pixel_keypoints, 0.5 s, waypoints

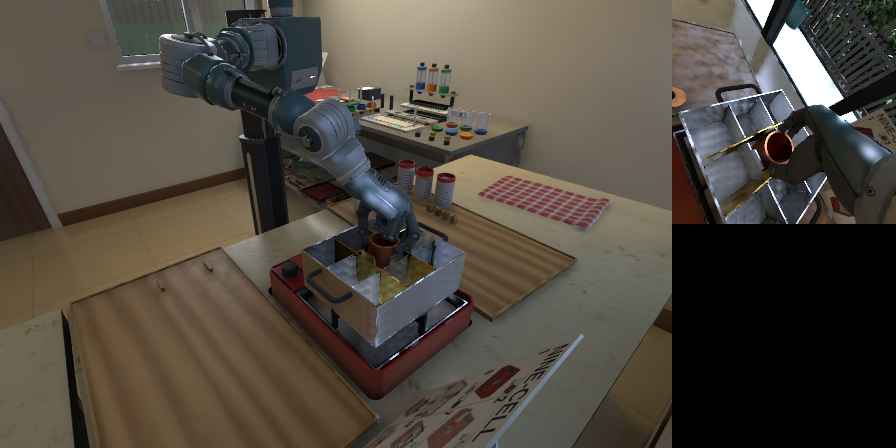R 86 30 620, 0 85 53, 95 16 -26, 46, tips 15 14 124, 24 76 125, 6 73 124, -10 43 56, -22 42 51. Base. Camera 1277, -2 -86 -50

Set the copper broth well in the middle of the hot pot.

R553435505528522505567532504t500497500i500502500m500503500r500500500l500500500
